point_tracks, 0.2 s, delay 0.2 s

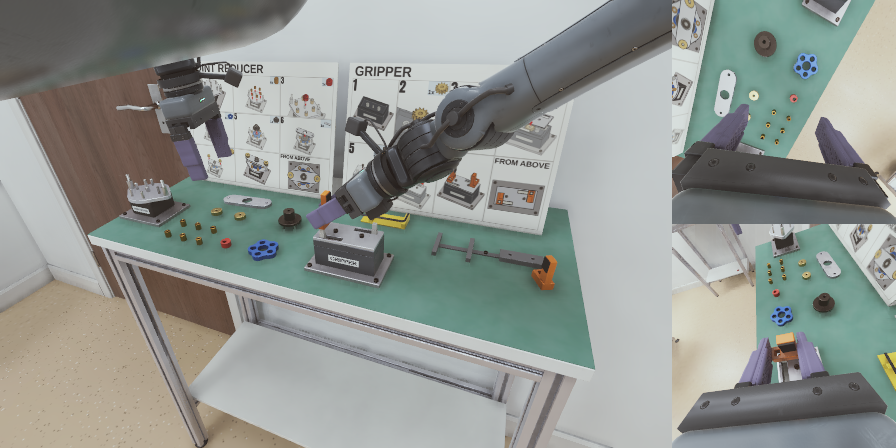R -22 -18 627, -72 39 58, 41 -44 80, 36. L -228 -115 681, 18 84 50, -16 53 -83, 94. Base. Camera 415, -5 -85 -52
0: (377.3, 180.1, 0.558)
1: (314.1, 219.4, 0.605)
2: (328.7, 205.7, 0.650)
10: (184.9, 93.4, 0.620)
11: (195.6, 173.3, 0.633)
12: (223.2, 148.8, 0.728)
base: (0.000, 0.000, 0.000)

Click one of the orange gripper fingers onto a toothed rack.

0: (377.4, 182.2, 0.559)
1: (319.3, 216.6, 0.621)
2: (324.5, 211.6, 0.637)
10: (184.9, 93.4, 0.620)
11: (195.6, 173.3, 0.633)
12: (223.1, 148.8, 0.728)
